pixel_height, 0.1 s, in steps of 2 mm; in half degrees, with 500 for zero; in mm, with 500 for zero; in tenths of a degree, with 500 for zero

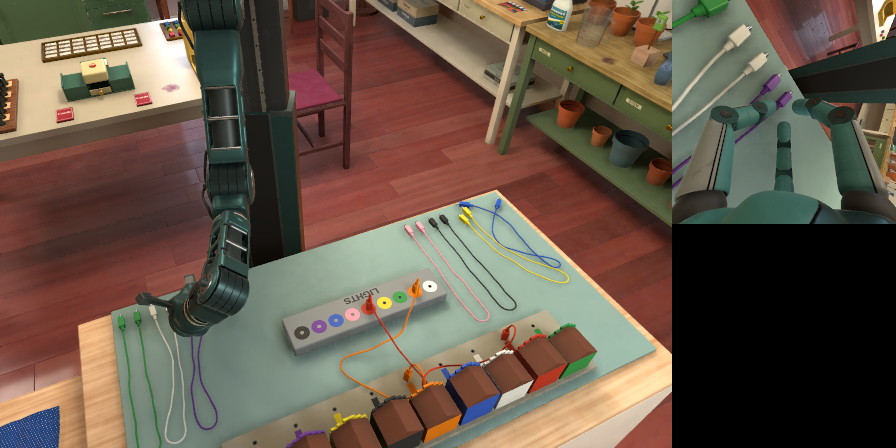R -286 810 602, -24 68 69, 70 -37 61, 24, tips 0 -20 152, 18 10 152, -18 10 152. Base. Camera 1708, 0 70 72, 100 0 0

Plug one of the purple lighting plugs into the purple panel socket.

R196298449503499501499t500500500i500501500m500499500 B500500500
